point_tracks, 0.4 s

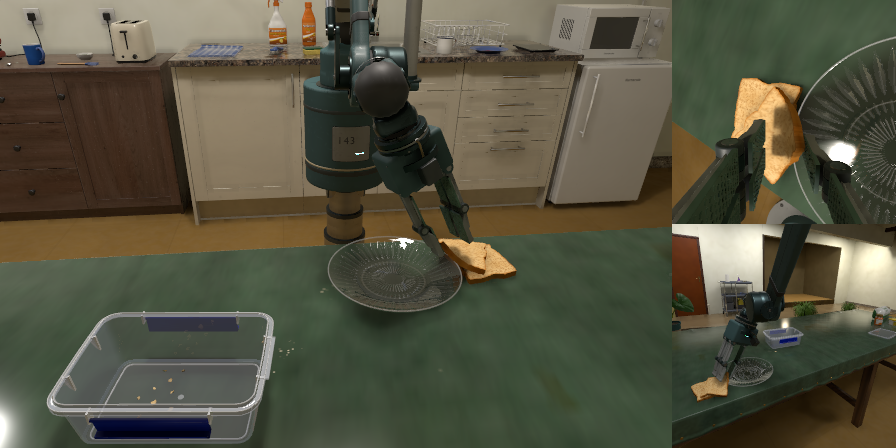R 205 22 864, 44 76 48, -81 57 -15, 43. Camera 491, 0 -88 -47
0: (422.5, 183.5, 0.806)
1: (458.3, 225.3, 0.868)
2: (432.1, 244.7, 0.859)

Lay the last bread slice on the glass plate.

0: (425.7, 176.2, 0.802)
1: (461.6, 218.6, 0.864)
2: (435.4, 238.1, 0.855)
